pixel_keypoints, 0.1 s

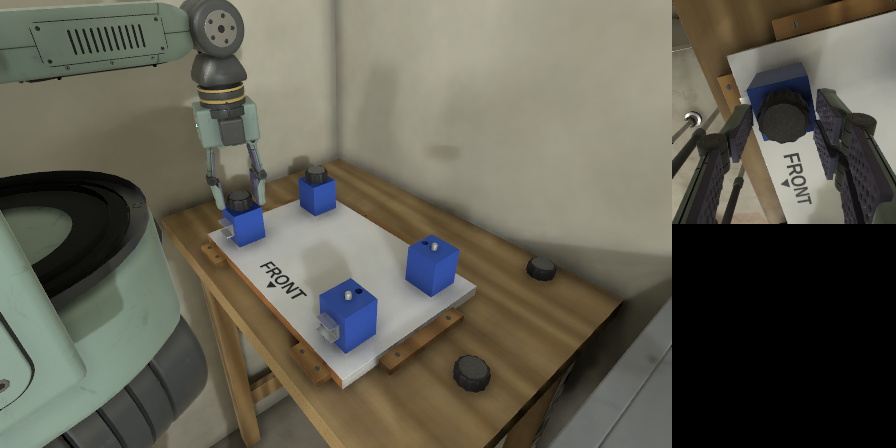R -158 -50 651, 2 84 54, 91 -23 33, 49. Base. Camera 410, -2 -84 -54

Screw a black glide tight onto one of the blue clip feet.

R390347500386467481418442517 B500500500
